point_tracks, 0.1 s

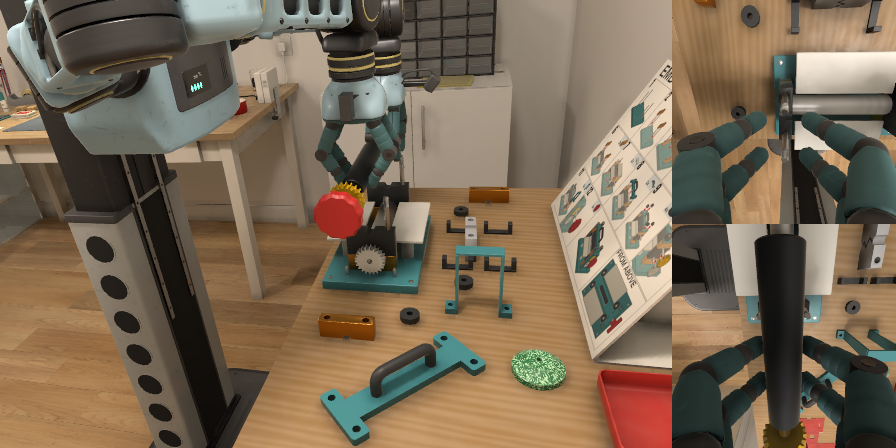R 35 -70 702, 10 88 46, 96 3 -27, 24, tips 19 -21 130, 19 19 130, -19 19 130, -19 -20 130. L 92 -133 889, 10 87 48, -26 49 -83, 29, tips 18 22 130, 19 -22 131, -19 -22 131, -19 22 131. Base. Camera 1257, -10 -88 -46
0: (352.5, 86.5, 0.647)
1: (344.7, 173.0, 0.708)
2: (375.3, 173.0, 0.696)
3: (0.019, -0.021, 0.130)
4: (0.019, 0.019, 0.130)
5: (-0.019, 0.019, 0.130)
6: (-0.019, -0.020, 0.130)
10: (383.2, 79.1, 0.831)
11: (384.7, 152.8, 0.869)
12: (389.5, 142.8, 0.909)
13: (0.018, 0.022, 0.130)
14: (0.019, -0.022, 0.131)
15: (-0.019, -0.022, 0.131)
16: (-0.019, 0.022, 0.131)
base: (0.000, 0.000, 0.000)

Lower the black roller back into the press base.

0: (353.5, 83.7, 0.654)
1: (350.9, 169.5, 0.713)
2: (370.9, 169.5, 0.706)
3: (0.019, 0.003, 0.120)
4: (0.019, -0.021, 0.103)
5: (-0.019, -0.021, 0.102)
6: (-0.019, 0.021, 0.104)
10: (411.0, 60.1, 0.834)
11: (411.4, 134.3, 0.871)
12: (414.7, 125.2, 0.911)
13: (0.018, 0.023, 0.130)
